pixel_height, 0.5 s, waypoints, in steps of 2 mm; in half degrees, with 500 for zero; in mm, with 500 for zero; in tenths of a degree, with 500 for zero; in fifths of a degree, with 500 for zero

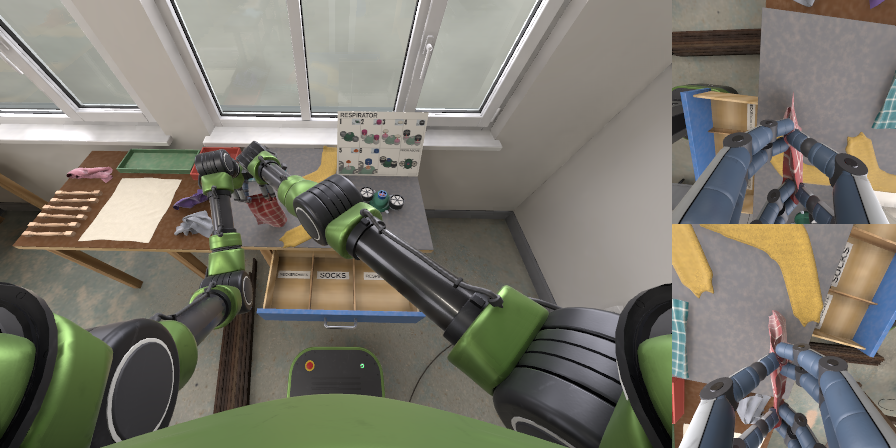R -244 685 569, 1 100 -2, 34 -2 -94, 0, tips 0 -12 144, 12 0 145, -12 1 145. L -329 686 550, -1 100 -2, -1 2 100, 0, tips 0 11 143, 12 2 145, -12 -1 145. Base. Head 0 57. Camera 1676, 0 84 54, 100 0 0

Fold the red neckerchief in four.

R267189507501500501500t500519491i500486493m500487493 L243193507500500500501t500483491i500513492m500512493 B500500500
